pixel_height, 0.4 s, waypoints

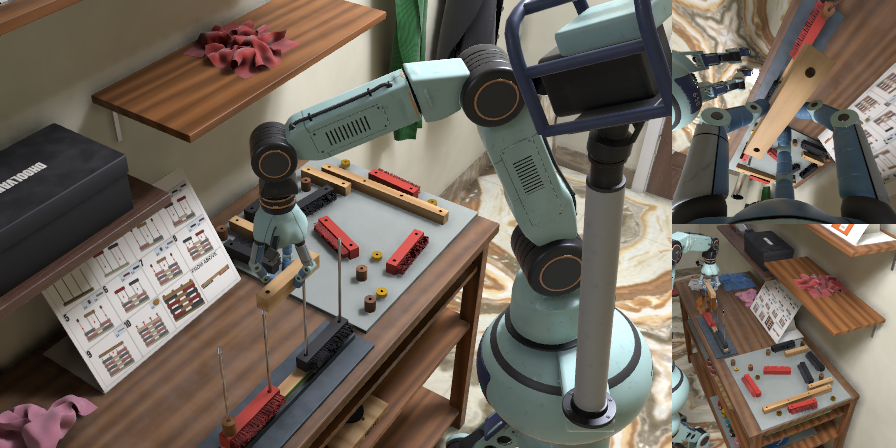R -96 954 1085, 3 100 -2, -82 4 57, 29, tips 0 -27 147, 18 11 145, -17 11 145. Base. Camera 1289, 0 61 79, 100 1 0

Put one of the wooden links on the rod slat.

R278273321501501501485t500507498i501495499m499495499 B500500500
